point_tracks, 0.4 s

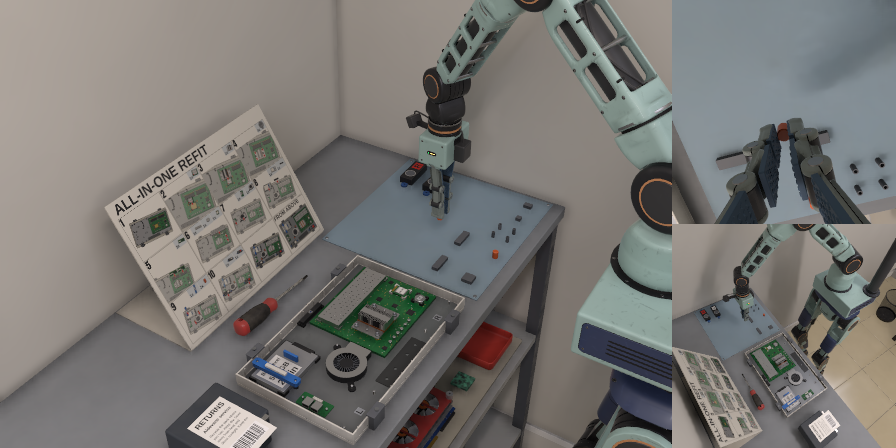R 212 -36 1695, 4 79 61, 56 -52 64, 10. Base. Camera 1077, -3 -80 -60
0: (442.2, 155.2, 1.623)
1: (436.2, 209.0, 1.686)
2: (443.4, 201.5, 1.705)
base: (0.000, 0.000, 0.000)

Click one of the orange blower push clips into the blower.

0: (416.1, 180.3, 1.556)
1: (411.9, 234.3, 1.621)
2: (417.1, 228.9, 1.634)
